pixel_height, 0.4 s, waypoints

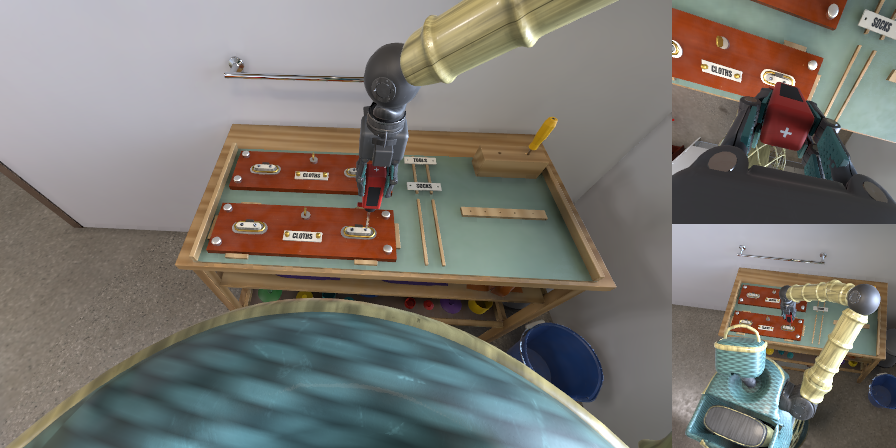R 82 465 428, -1 100 0, 100 1 -7, 42. Base. Camera 699, 0 82 57, 100 0 0

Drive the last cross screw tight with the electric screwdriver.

R373184228500499500490 B500500500
